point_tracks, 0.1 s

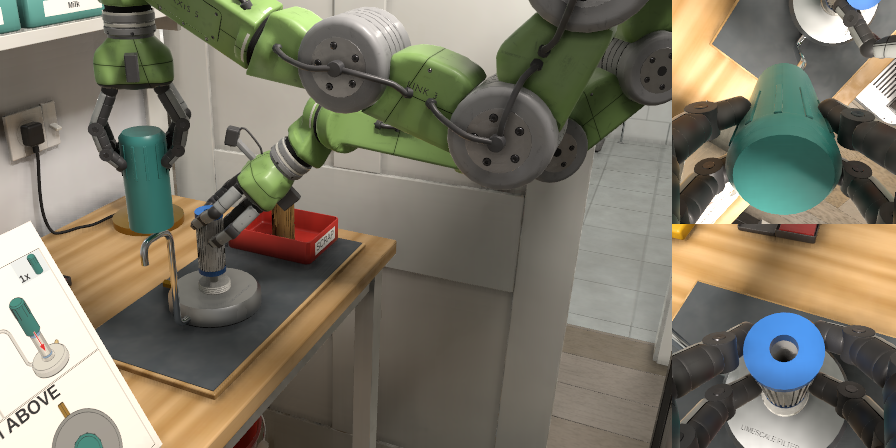R -186 1 1071, -75 57 34, 9 -41 91, 28, tips 19 -21 145, 18 22 145, -18 23 146, -18 -22 146. L -243 -88 908, 0 91 41, 98 -8 19, 38, tips 18 27 146, 18 -27 146, -18 -28 146, -18 28 146. Base. Camera 592, 1 -91 -41
0: (267.8, 176.1, 1.031)
1: (206.4, 230.7, 1.049)
2: (214.3, 217.4, 1.093)
3: (0.019, -0.021, 0.145)
4: (0.018, 0.022, 0.145)
5: (-0.018, 0.023, 0.146)
6: (-0.018, -0.022, 0.146)
10: (132.6, 58.4, 0.859)
11: (166.5, 152.2, 0.913)
12: (119.6, 155.1, 0.903)
13: (0.018, 0.027, 0.146)
14: (0.018, -0.027, 0.146)
15: (-0.018, -0.028, 0.146)
16: (-0.018, 0.028, 0.146)
base: (0.000, 0.000, 0.000)

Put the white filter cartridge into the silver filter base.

0: (268.2, 182.9, 1.035)
1: (208.3, 235.0, 1.061)
2: (213.7, 225.8, 1.091)
3: (0.018, -0.004, 0.138)
4: (0.018, -0.004, 0.134)
5: (-0.018, -0.006, 0.134)
6: (-0.018, 0.005, 0.135)
10: (132.5, 58.2, 0.859)
11: (160.4, 152.5, 0.912)
12: (125.5, 154.6, 0.904)
13: (0.017, -0.003, 0.134)
14: (0.022, 0.016, 0.124)
15: (-0.014, 0.016, 0.124)
16: (-0.014, -0.015, 0.124)
